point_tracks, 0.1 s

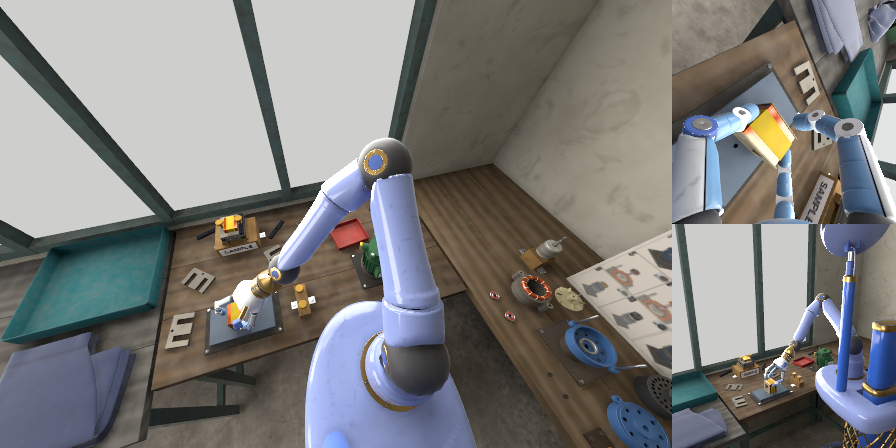R -300 251 645, -71 58 41, -57 -81 16, 53, tips 0 -41 147, 17 10 142, -37 22 147. Base. Camera 755, 0 -61 -79
0: (253.0, 292.4, 0.595)
1: (236.0, 322.7, 0.639)
2: (223.2, 300.4, 0.651)
3: (0.000, -0.041, 0.147)
4: (0.017, 0.010, 0.142)
5: (-0.037, 0.022, 0.147)
base: (0.000, 0.000, 0.000)

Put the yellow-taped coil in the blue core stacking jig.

0: (253.9, 293.2, 0.599)
1: (235.6, 320.8, 0.644)
2: (225.6, 303.3, 0.653)
3: (0.000, -0.024, 0.143)
4: (0.017, 0.009, 0.141)
5: (-0.020, 0.004, 0.140)
